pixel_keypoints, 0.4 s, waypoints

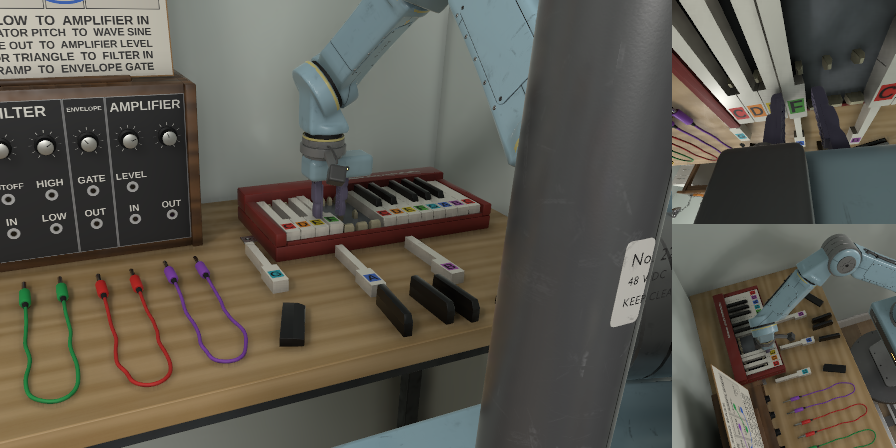R -23 -23 1015, -4 93 37, 90 -13 42, 28. Camera 415, 4 -93 -37

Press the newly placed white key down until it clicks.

R486362499468477498499471500
